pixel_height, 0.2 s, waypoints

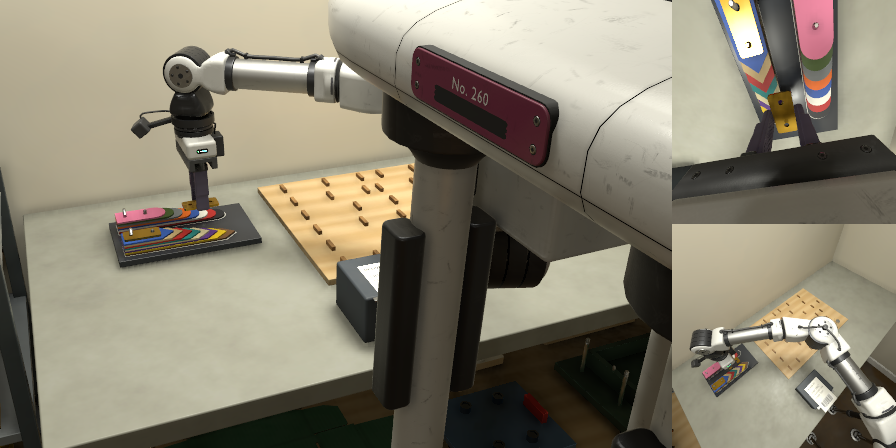R -228 543 1157, 1 100 -1, -37 2 93, 29. Base. Camera 620, 0 45 89, 100 -1 0

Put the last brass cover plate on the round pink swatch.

R167196077501500500490
